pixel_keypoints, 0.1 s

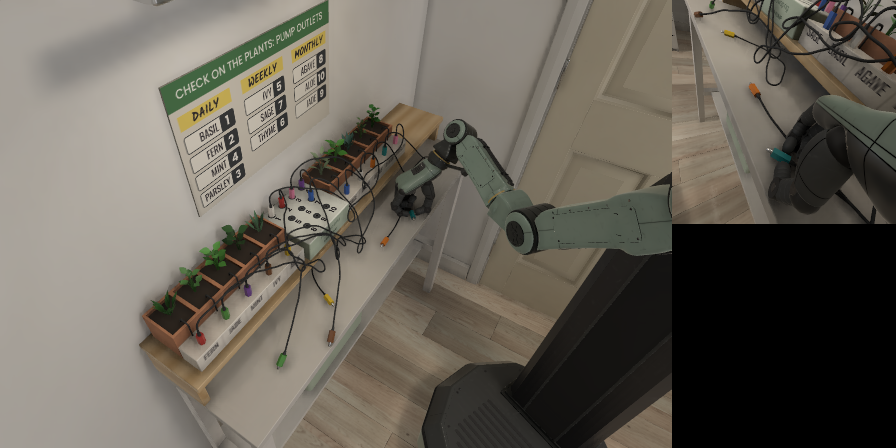R 219 -25 1260, 2 83 56, -99 9 -9, 6, tips 22 38 129, 24 74 131, 8 53 90, -13 49 80. Base. Camera 884, 0 -70 -72

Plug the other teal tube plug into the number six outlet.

R577431501576485500570486501t500500500i500495500m500500500r500500500 B500500500
